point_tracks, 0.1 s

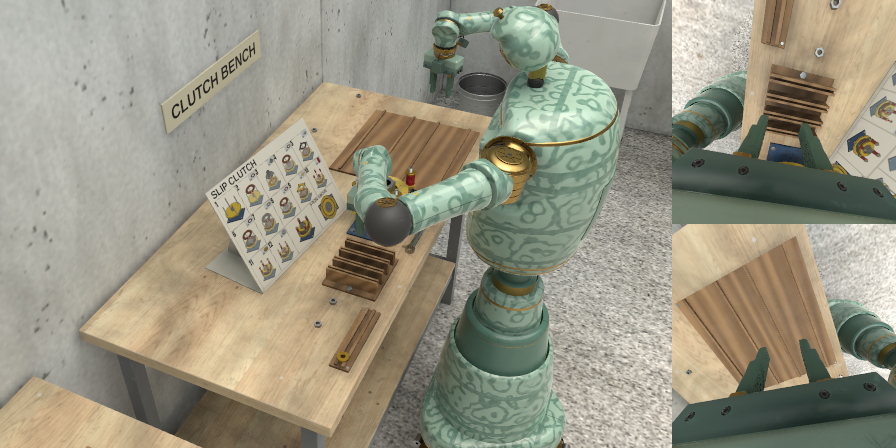R 323 -411 2175, 1 78 63, 81 37 -46, 43. L 86 23 1748, 1 78 63, -91 -26 33, 44. Base. Camera 1273, -1 -78 -63
0: (443.2, 53.8, 2.099)
1: (430.8, 87.0, 2.189)
2: (448.6, 92.7, 2.160)
10: (370.6, 193.5, 1.673)
11: (357.9, 228.9, 1.759)
12: (381.6, 235.6, 1.738)
base: (0.000, 0.000, 0.000)

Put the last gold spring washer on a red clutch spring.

0: (443.2, 53.8, 2.099)
1: (430.8, 87.0, 2.189)
2: (448.7, 92.6, 2.161)
10: (365.0, 211.7, 1.645)
11: (352.0, 246.8, 1.731)
12: (376.0, 253.9, 1.710)
